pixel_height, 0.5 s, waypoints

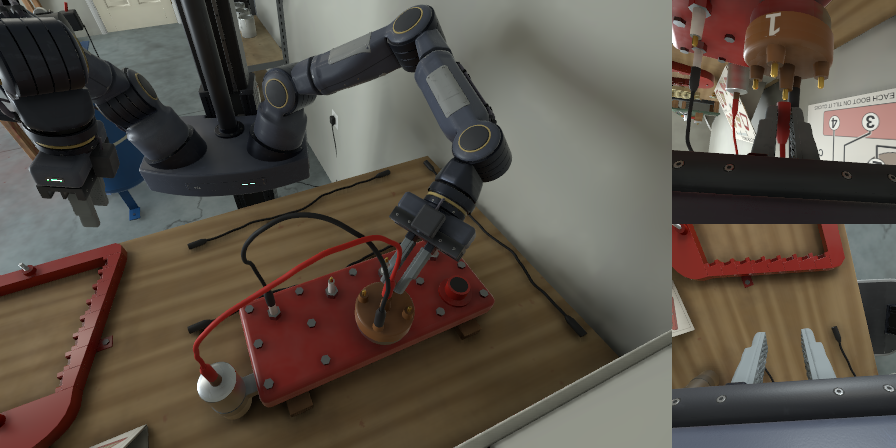R -364 360 341, -25 97 -4, -16 0 99, 34. L 83 423 253, -56 57 -61, 74 0 -67, 12. Base. Camera 628, -1 76 65, 100 1 0

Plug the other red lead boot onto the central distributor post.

R094208269 L393283196500500500488 B500500500
